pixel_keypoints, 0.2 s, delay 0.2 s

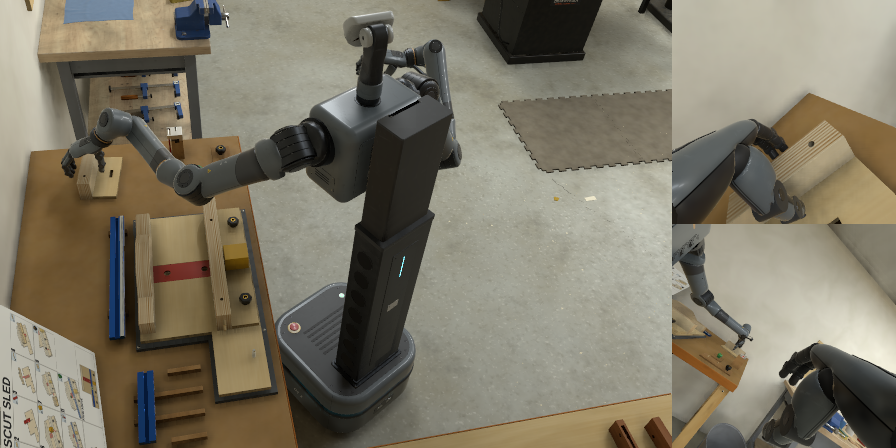R 106 -489 2201, -72 53 44, -68 -43 -59, 62, tips 17 7 124, 27 86 125, 6 86 125, -13 40 67. L -760 -171 2025, -12 69 72, 99 1 15, 66, tips 16 -6 124, 27 -88 125, 6 -88 125, -16 -88 121. Base. Camera 1454, 8 -69 -72

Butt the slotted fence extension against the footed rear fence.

R558244500538288499524270501t500500500i500500500m500500500r500500499 L246369500264416499240414500t500489500i499510500m500512500r501512500 B500500500
